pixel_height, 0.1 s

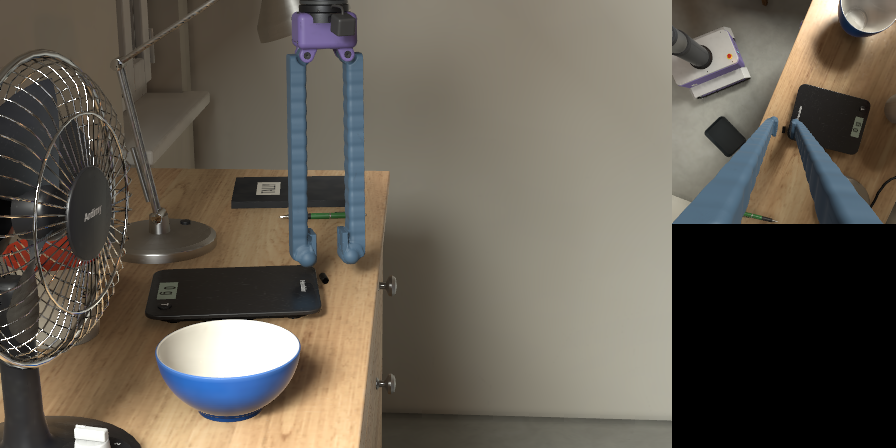R -15 483 1421, 0 100 -7, -98 -1 -21, 32. Camera 539, 0 30 95, 100 1 0

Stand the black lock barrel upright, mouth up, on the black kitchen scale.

R328244057501474501496
